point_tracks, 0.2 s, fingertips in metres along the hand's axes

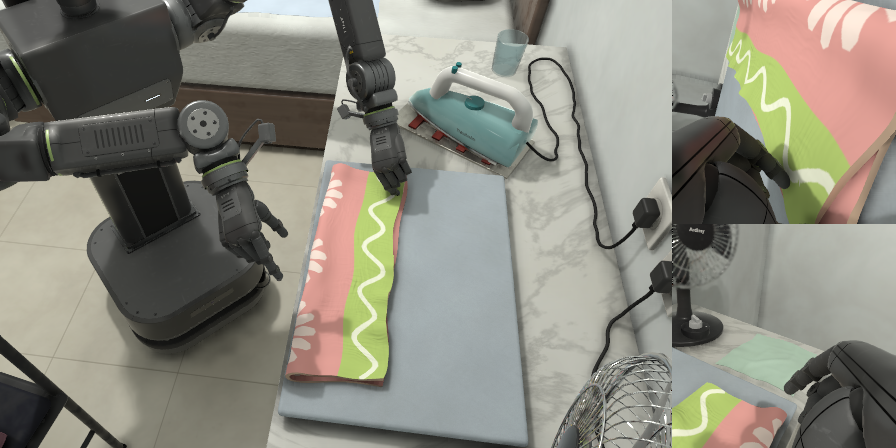R -81 41 764, 53 62 58, -2 70 -72, 48, tips 12 -2 104, 13 80 106, 5 36 62, -8 34 55, -18 33 49. L 117 -79 1021, 46 60 65, 16 -78 60, 19, tips 13 -18 105, 13 -61 105, 5 -37 62, -8 -34 56, -18 -32 50. Camera 1555, 0 -61 -79
0: (224.0, 197.5, 0.694)
1: (280.7, 234.4, 0.789)
2: (276.1, 269.2, 0.740)
3 thumb: (0.012, -0.002, 0.104)
4 index: (0.013, 0.080, 0.106)
5 middle: (0.005, 0.036, 0.062)
6 ring: (-0.008, 0.034, 0.055)
7 little: (-0.018, 0.033, 0.049)
10: (369.8, 137.9, 0.943)
11: (396.9, 174.5, 1.033)
12: (395.0, 189.4, 1.010)
13 thumb: (0.013, -0.018, 0.105)
14 index: (0.013, -0.061, 0.105)
15 middle: (0.005, -0.037, 0.062)
16 ring: (-0.008, -0.034, 0.056)
17 little: (-0.018, -0.032, 0.050)

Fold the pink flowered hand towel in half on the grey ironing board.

0: (224.2, 197.7, 0.694)
1: (280.9, 234.7, 0.788)
2: (276.2, 269.3, 0.740)
7 little: (-0.018, 0.034, 0.049)
10: (370.0, 137.8, 0.943)
11: (397.0, 174.3, 1.033)
12: (395.1, 189.5, 1.009)
13 thumb: (0.013, -0.017, 0.105)
